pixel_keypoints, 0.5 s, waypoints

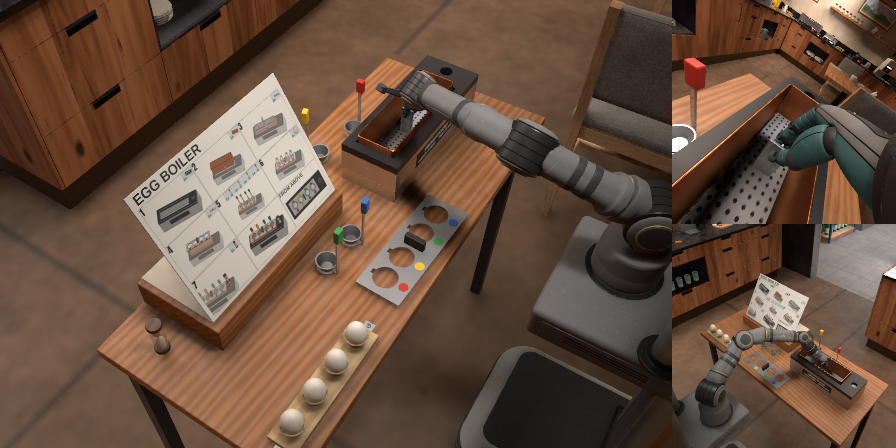R 174 -271 1611, -22 48 85, 50 -69 52, 1, tips 13 31 105, 18 45 105, 3 44 106. Base. Camera 1180, -1 -64 -77

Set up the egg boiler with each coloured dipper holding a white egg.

R587278496568334494573321498t500494500i500507500m500510500 B500499500
